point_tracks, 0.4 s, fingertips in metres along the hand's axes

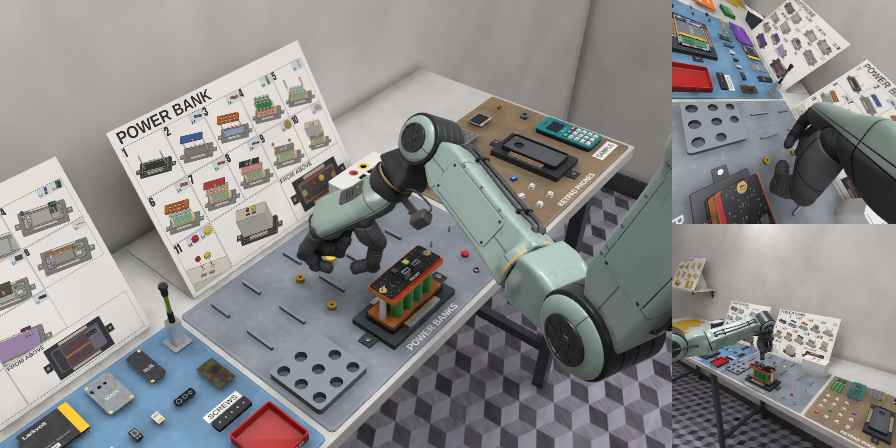R 10 74 1108, 2 77 64, -100 -4 8, 12, tips 22 34 128, 23 78 130, 8 52 90, -13 49 80. Base. Camera 1665, -3 -77 -64
0: (340.0, 210.0, 1.032)
1: (351.4, 270.9, 1.107)
2: (331.0, 270.1, 1.109)
3 thumb: (0.022, 0.034, 0.128)
4 index: (0.023, 0.078, 0.130)
5 middle: (0.008, 0.052, 0.090)
6 ring: (-0.013, 0.049, 0.080)
base: (0.000, 0.000, 0.000)

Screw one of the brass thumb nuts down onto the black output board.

0: (334.7, 214.1, 1.037)
1: (346.6, 274.0, 1.113)
2: (326.1, 273.9, 1.114)
3 thumb: (0.022, 0.035, 0.128)
4 index: (0.023, 0.078, 0.131)
6 ring: (-0.013, 0.048, 0.080)
